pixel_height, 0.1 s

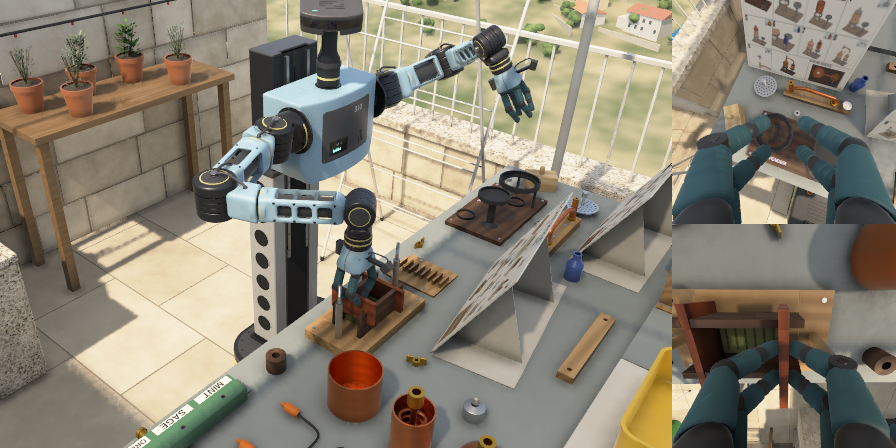R 64 897 1151, -2 100 -1, -62 -2 -78, 3, tips 19 -10 130, 19 10 130, -19 9 130, -19 -10 130. L 541 685 1720, 53 83 -16, -35 5 -93, 28, tips 19 22 131, 19 -22 131, -19 -22 131, -19 22 131. Base. Camera 1008, 1 53 85, 100 -3 0

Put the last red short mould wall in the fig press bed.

R355296109500500500497t500519490i500470480m500470480r500530481 L523111323500500500501t500501500i500500499m500500499r500500499 B500500500
